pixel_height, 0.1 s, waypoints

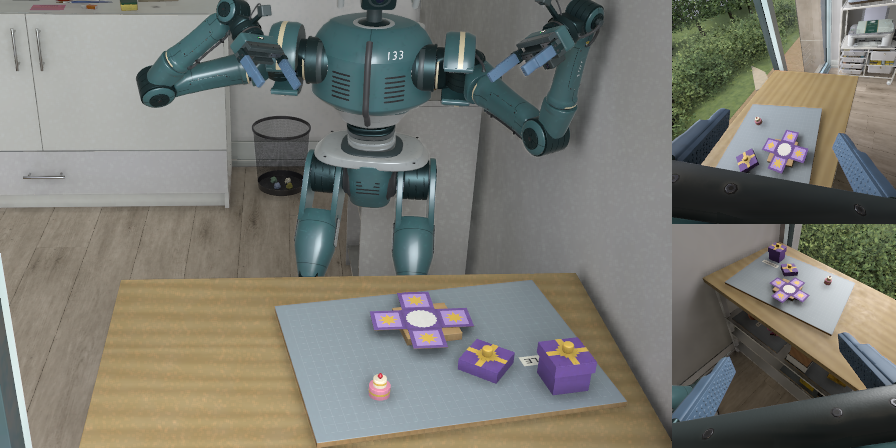R -112 696 1975, 51 56 -65, -62 -29 -73, 110. L 351 583 1747, -75 40 -53, -37 41 84, 110. Base. Camera 1054, 1 47 88, 100 -2 0

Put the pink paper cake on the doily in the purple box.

hold
